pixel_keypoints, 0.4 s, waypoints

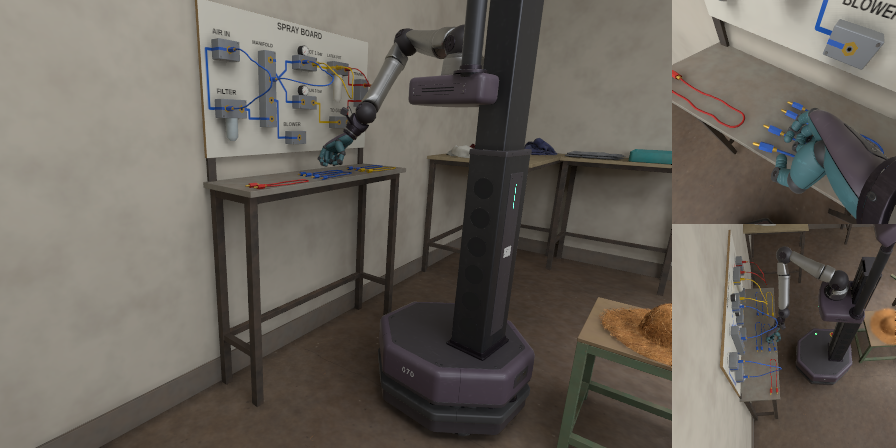R -21 -208 1470, -13 97 -18, -85 -1 53, 10, tips 18 29 106, 17 65 108, 6 43 74, -10 40 66, -22 39 60. Base. Camera 996, 2 -97 -25

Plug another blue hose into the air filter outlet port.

R499374497497420504492420500t500500500i500500500m500500500l500500500 B500500500
